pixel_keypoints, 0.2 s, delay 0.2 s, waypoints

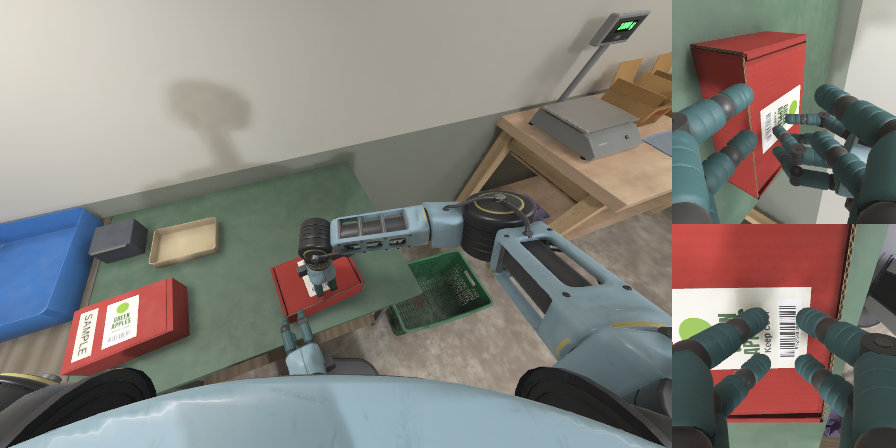R -40 157 620, 0 57 82, 41 75 -52, 17, tips 19 -18 132, 19 16 131, -19 16 131, -19 -18 132. L -88 233 507, -35 -36 86, -20 -87 -45, 39, tips 19 27 131, 19 -28 131, -19 -28 131, -19 27 131. Base. Head 0 55. Camera 712, 0 -57 -82

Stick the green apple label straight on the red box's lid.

R511520470505543479512566469t500495499i500507500m500507500r500495499 L474728499457639498464664499t500500500i500500500m500500500r500500500 B500500500
